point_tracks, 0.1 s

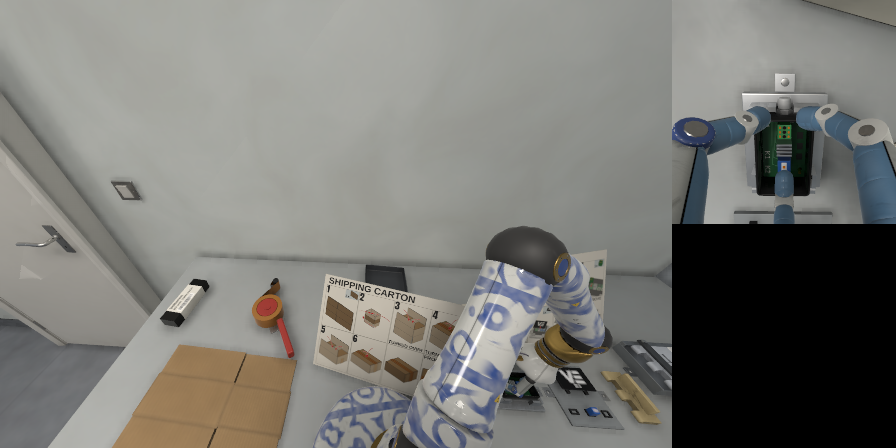R 467 425 622, -22 78 59, 53 -41 74, 50, tips 0 -21 147, 18 10 147, -50 29 146. Base. Camera 1631, 0 -80 -60
0: (537.2, 359.0, 0.551)
1: (505.1, 389.8, 0.596)
2: (504.3, 366.2, 0.648)
3: (0.000, -0.021, 0.147)
4: (0.018, 0.010, 0.147)
5: (-0.050, 0.029, 0.146)
base: (0.000, 0.000, 0.000)

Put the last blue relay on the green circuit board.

0: (544.3, 359.6, 0.547)
1: (511.4, 390.8, 0.591)
2: (510.1, 366.6, 0.644)
4: (0.018, 0.010, 0.146)
5: (-0.051, 0.030, 0.146)
